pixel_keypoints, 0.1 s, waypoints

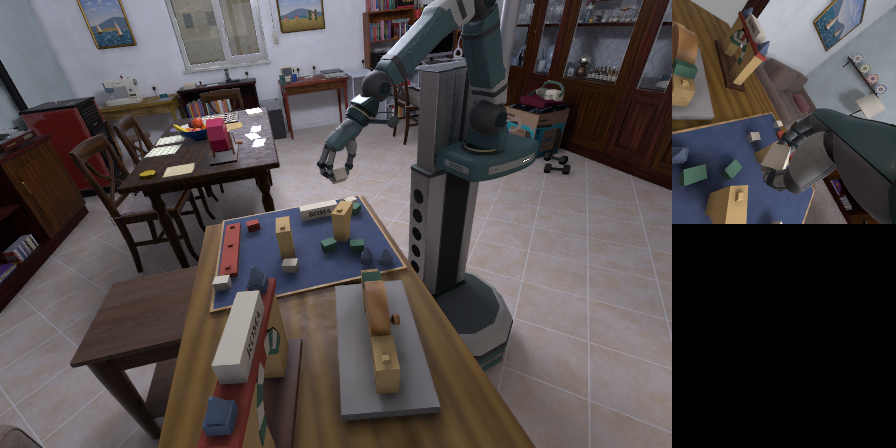R 5 -135 867, -7 83 56, -80 28 -52, 35, tips 16 20 124, 21 70 126, 4 70 125. Base. Camera 589, -9 -84 -53

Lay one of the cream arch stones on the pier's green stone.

R505358500507422495495426504t501516497i500489497m500494498 B532500484
